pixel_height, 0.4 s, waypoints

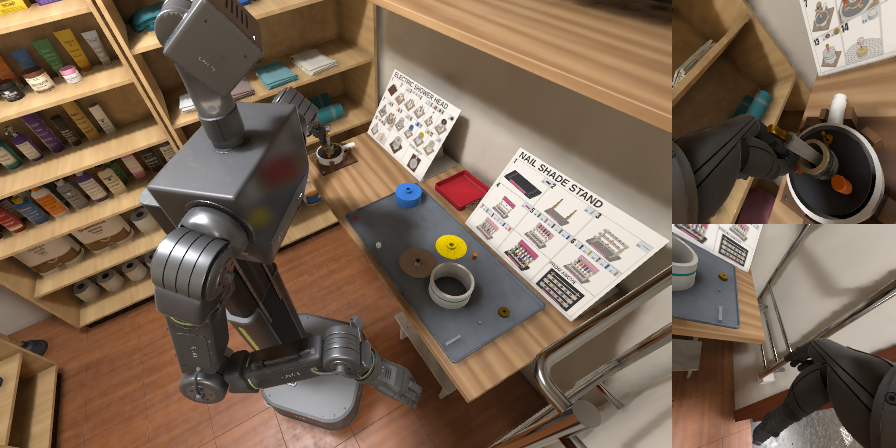R 39 786 205, 0 100 0, 96 0 -27, 81, tips 13 -10 103, 18 89 104, 3 90 105, -11 90 102, -24 88 86. L -152 837 1197, 0 100 0, -22 0 -98, 0, tips 13 -34 105, 20 -43 106, 5 -41 105, -8 -34 55, -18 -33 50. Base. Camera 925, -8 75 65, 99 11 0

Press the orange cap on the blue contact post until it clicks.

R392383138t500500500 L322144075500500500500t500492498i499507497m500504498r500499497l500499498 B500500500
